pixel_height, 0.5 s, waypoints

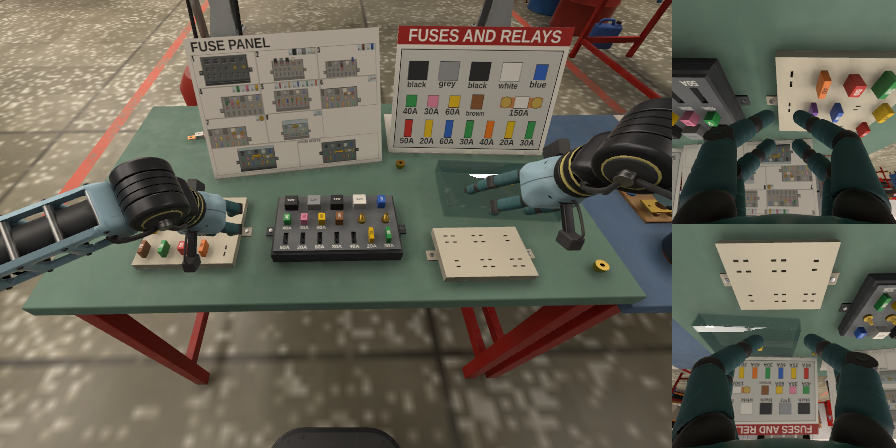R 295 371 346, -1 87 50, -100 0 -2, 41, tips 18 -29 131, 19 29 131, -19 66 131, -19 -66 131. L -219 447 358, -1 86 51, -100 0 -2, 18, tips 18 17 131, 19 -18 131, -19 -17 131, -19 17 131. Base. Head 0 52. Camera 541, 0 78 62, 100 0 0

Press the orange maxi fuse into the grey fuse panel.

R511198170500500500500t500499500i500500500m500500500r500500500 L199235053499500501500t500500499i500500500m500500500r500500500 B500500500
